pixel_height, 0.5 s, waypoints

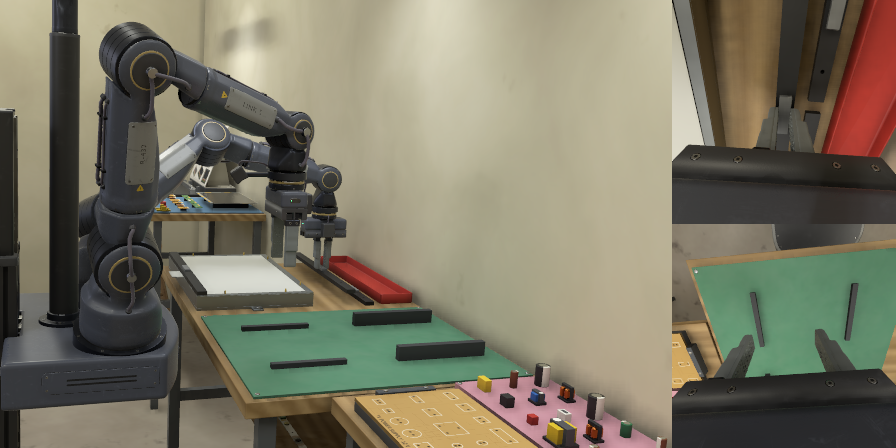R -79 278 1381, 0 100 0, -34 0 94, 72. L -14 419 1992, 0 100 0, 94 0 34, 13. Base. Camera 465, 1 15 99, 100 -6 0

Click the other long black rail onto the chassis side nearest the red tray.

R282254186500500500500 L305242105500500500487 B500500500
